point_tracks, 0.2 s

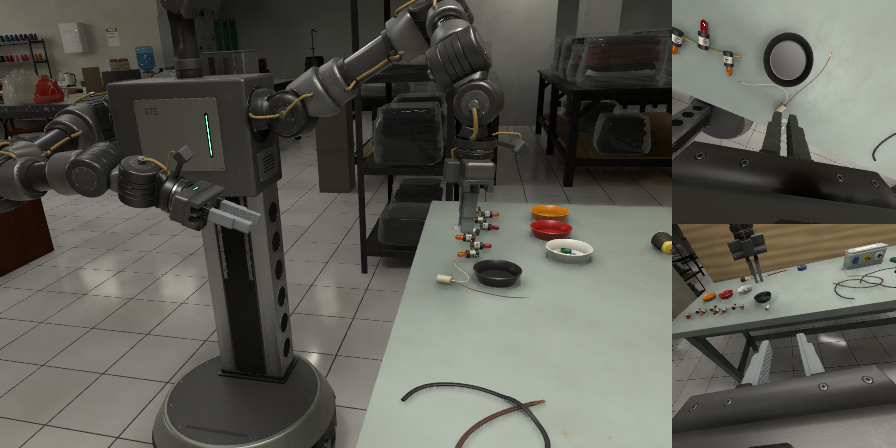R -152 -4 887, 94 34 -8, -19 31 -93, 36. L 228 0 891, -2 94 33, -2 33 -94, 9. Camera 424, -5 -94 -33
0: (184.8, 197.6, 0.896)
1: (253.2, 216.2, 0.912)
2: (242.1, 225.8, 0.861)
10: (472.3, 155.5, 0.852)
11: (466.9, 225.9, 0.878)
12: (463.2, 220.4, 0.905)

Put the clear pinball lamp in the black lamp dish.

0: (185.1, 197.7, 0.896)
1: (253.3, 216.3, 0.912)
2: (242.3, 225.9, 0.861)
10: (497.9, 165.1, 0.861)
11: (496.2, 234.2, 0.888)
12: (491.3, 228.7, 0.914)
